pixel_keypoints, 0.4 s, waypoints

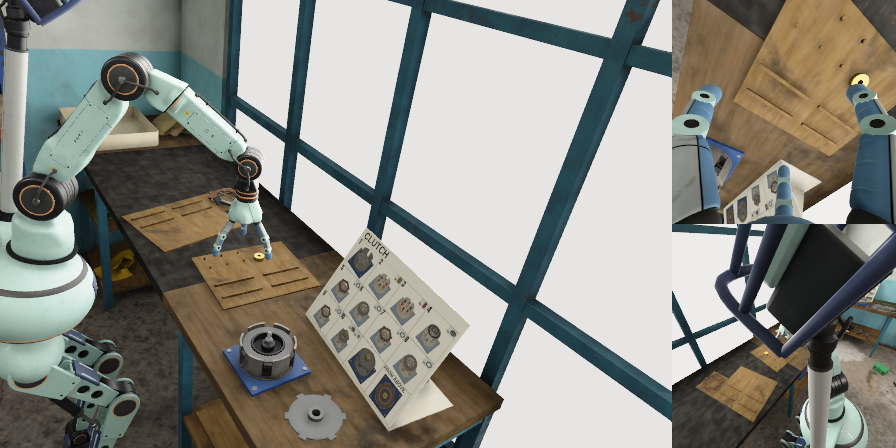R -262 61 1443, -15 87 47, 78 -18 59, 142, tips 0 -82 146, 72 41 146, -71 41 147. Base. Camera 922, 15 -87 -48

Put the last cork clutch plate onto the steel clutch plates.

R404448591379508591422492585t500500500i500500500m500500499 B500500500
